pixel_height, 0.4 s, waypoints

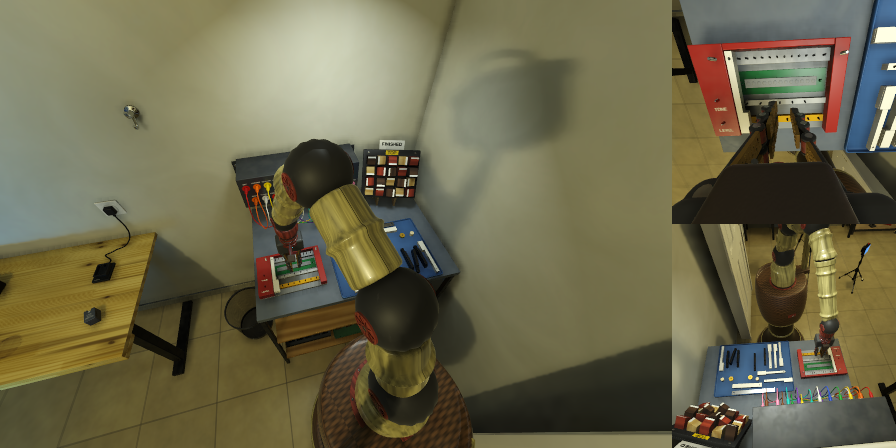R -162 864 518, -1 100 0, 97 1 26, 20. Base. Camera 963, 0 76 64, 100 0 0

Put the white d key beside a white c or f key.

R332259102500501499500
